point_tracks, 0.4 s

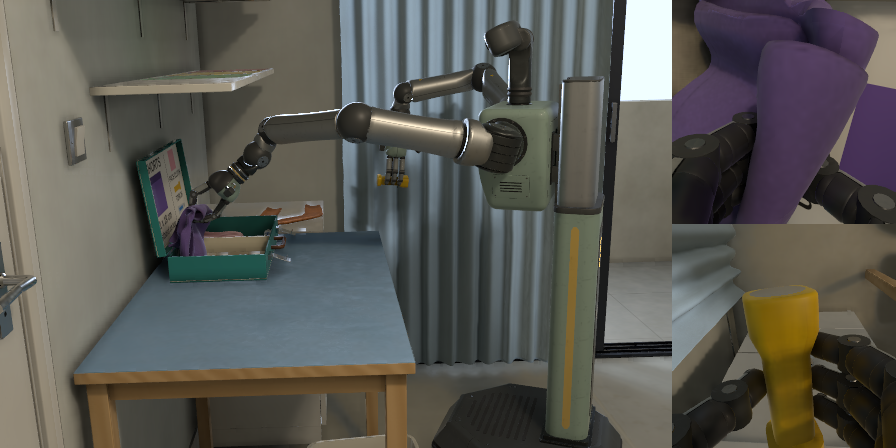R 202 -162 2528, -8 95 32, 5 32 -95, 23, tips 0 -19 143, 23 22 146, 0 22 146, -23 23 147. L -383 -27 1908, -73 68 0, -65 -70 -31, 4, tips 0 9 144, 23 -4 147, 0 -13 149, -23 -21 145. Base. Camera 1352, -3 -97 -24
0: (394.8, 145.0, 2.489)
1: (390.6, 176.3, 2.548)
2: (392.1, 179.4, 2.507)
3: (0.000, -0.019, 0.143)
4: (0.023, 0.022, 0.146)
5: (0.000, 0.022, 0.146)
6: (-0.023, 0.023, 0.147)
10: (225.8, 182.8, 1.909)
11: (190.2, 209.9, 1.904)
12: (196.5, 216.2, 1.912)
13: (0.000, 0.009, 0.144)
14: (0.023, -0.004, 0.147)
15: (0.000, -0.013, 0.149)
16: (-0.023, -0.021, 0.145)
base: (0.000, 0.000, 0.000)

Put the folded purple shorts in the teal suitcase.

0: (394.8, 144.9, 2.489)
1: (390.9, 176.7, 2.541)
2: (391.8, 178.8, 2.514)
3: (0.000, -0.003, 0.137)
4: (0.023, 0.014, 0.144)
5: (0.000, 0.013, 0.144)
6: (-0.023, 0.015, 0.145)
10: (235.6, 189.3, 1.909)
11: (201.5, 217.5, 1.912)
12: (206.8, 222.6, 1.918)
13: (0.000, -0.006, 0.137)
14: (0.023, 0.004, 0.143)
15: (0.000, 0.002, 0.143)
16: (-0.023, -0.020, 0.144)
base: (0.000, 0.000, -0.001)
